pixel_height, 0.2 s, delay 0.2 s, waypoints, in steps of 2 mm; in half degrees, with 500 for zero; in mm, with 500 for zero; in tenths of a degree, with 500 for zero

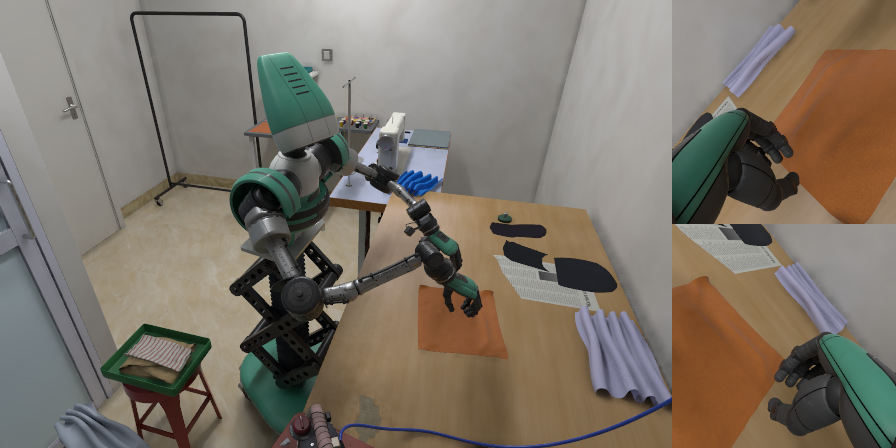R 330 785 870, 1 100 0, 100 -1 7, 20, tips 15 30 123, 21 64 125, 4 67 125, -12 68 122, -27 70 109. L 351 840 1111, 6 100 -5, -80 8 59, 19, tips 16 -32 123, 21 -65 125, 4 -67 125, -13 -66 122, -27 -69 109. Base. Camera 1731, -1 51 86, 100 1 0

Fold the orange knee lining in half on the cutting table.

R468312466500505500506t499496501i500502501m500501500r500500500l500500500 L454265456502485502507t499506502i500497501m500499501r500499500l500499500 B501500500
